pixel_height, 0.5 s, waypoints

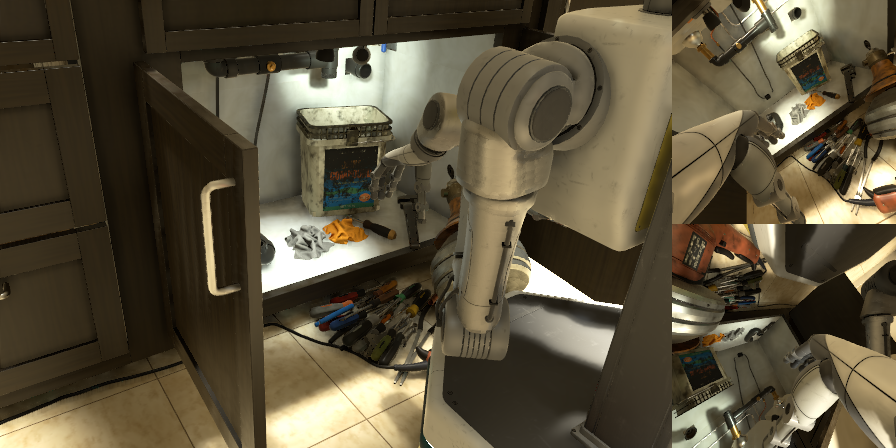R 459 481 1097, -52 -18 84, -81 43 -40, 104, tips 9 -10 133, 25 112 135, 7 113 135, -11 113 131. L 151 485 1011, 0 100 0, 54 0 -84, 104, tips 9 10 133, 25 -112 135, 6 -113 135, -11 -113 131. Base. Camera 820, 2 47 88, 100 -4 0

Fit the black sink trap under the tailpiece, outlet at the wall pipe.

R543205300t500500500i500500500m500500500r500500500 L402220297500500500500 B500500500
